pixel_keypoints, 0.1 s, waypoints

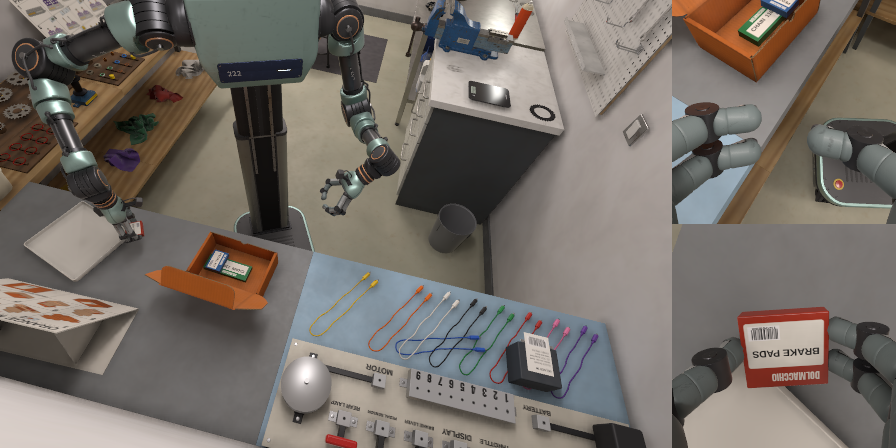R -651 14 1081, -1 52 85, 35 80 -49, 50, tips 0 -33 145, 12 34 147, -12 34 146. L -39 -62 1059, -77 52 36, -28 -79 54, 26, tips 0 22 129, 12 -21 131, -12 -21 131. Base. Camera 1914, 10 -55 -83

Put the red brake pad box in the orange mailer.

R310480478330503477326525479t500515496i500487498m500488498 L517437500t500500500i500499500m500500500 B499500500
